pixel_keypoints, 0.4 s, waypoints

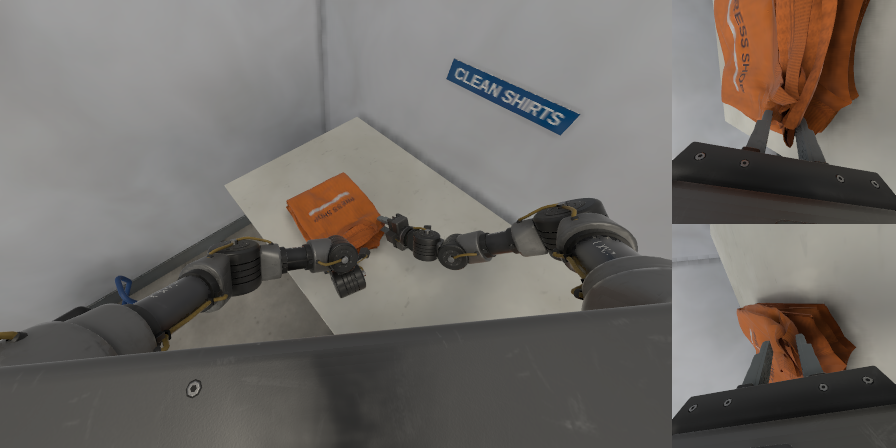R 168 -1 856, -44 -30 85, 31 84 45, 33. L -22 94 797, -25 -23 94, 23 93 29, 33. Base. Head -5 58. Camera 824, 0 -53 -85

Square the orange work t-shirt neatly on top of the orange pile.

R571520493545493493549511494 L504566491496554493493534493 B500500500
